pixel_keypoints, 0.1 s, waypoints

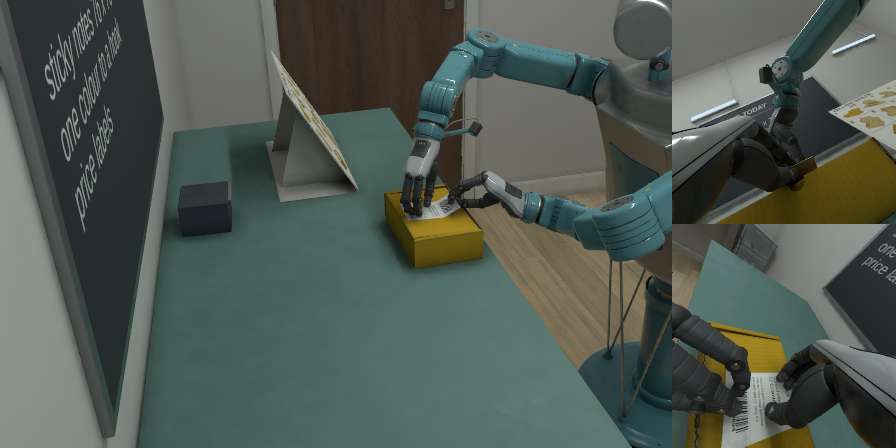R 178 -37 1546, 6 89 45, -56 40 -73, 31, tips 15 24 124, 21 70 125, 4 69 125. L 248 -51 1553, -87 27 41, 46 75 47, 0, tips 15 -39 124, 21 -52 126, 4 -53 125. Base. Camera 1582, -6 -89 -46

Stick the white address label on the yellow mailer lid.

R584394502591467504577483501t500500501i499499501m500504502 L674434500620466500616452498t500501500i500497500m500495500 B500500500
